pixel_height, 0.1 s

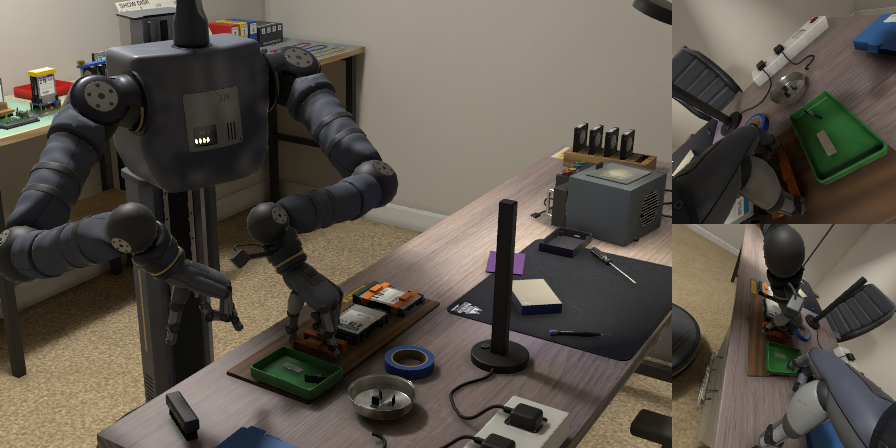R -209 684 1321, 0 100 0, 91 0 41, 67, tips 15 -10 124, 15 100 126, 6 44 74, -10 40 66, -22 39 59. L -43 771 1435, 0 100 0, -83 0 56, 54, tips 15 1 125, 15 -93 127, 6 -43 70, -10 -40 62, -21 -40 56. Base. Camera 798, 0 36 93, 100 1 0

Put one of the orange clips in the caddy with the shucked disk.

R206329114500500500501i500504498m500500499r500500500l500500499 L313343025501500500485t502460497i502537499m500500497r500500498l500501499 B500500500
